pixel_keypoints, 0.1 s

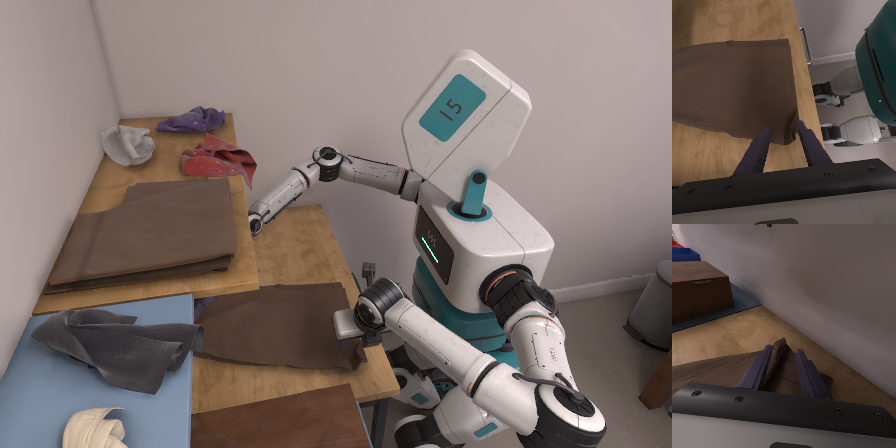R -356 205 1020, -50 80 -33, -83 -33 46, 44. L 41 256 948, -14 49 86, 97 -11 22, 49. Base. Camera 1575, 3 -83 -55

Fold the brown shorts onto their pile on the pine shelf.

R386555511367627510347609512 L529639485535660487501669485 B500500500
